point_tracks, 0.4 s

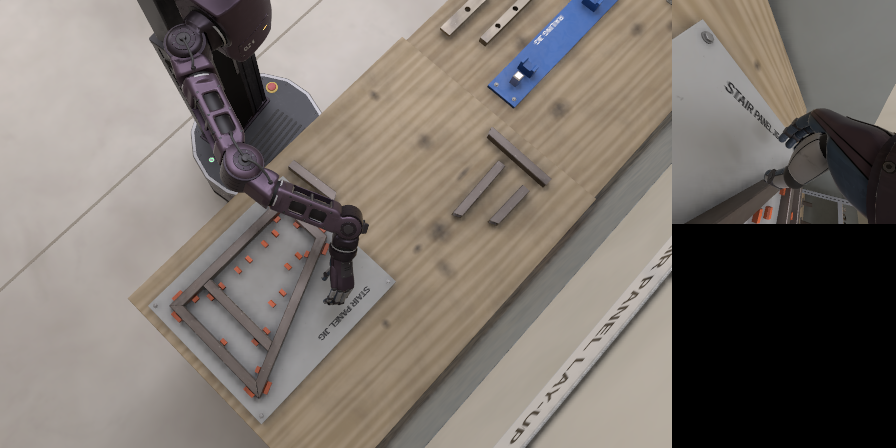R -14 155 1427, -52 43 74, 41 89 -22, 41, tips 13 13 105, 18 66 106, 3 66 105, -10 66 102, -23 68 92. Base. Camera 2347, 0 -25 -97
0: (356.0, 268.5, 1.338)
1: (324.1, 275.3, 1.434)
2: (334.2, 298.1, 1.420)
3: (0.013, 0.013, 0.105)
4: (0.018, 0.066, 0.106)
5: (0.003, 0.066, 0.105)
6: (-0.010, 0.066, 0.102)
7: (-0.023, 0.068, 0.092)
base: (0.000, 0.000, 0.000)

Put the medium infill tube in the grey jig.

0: (359.5, 266.5, 1.348)
1: (326.4, 275.2, 1.440)
2: (337.3, 297.4, 1.427)
3: (0.013, 0.012, 0.105)
6: (-0.010, 0.067, 0.102)
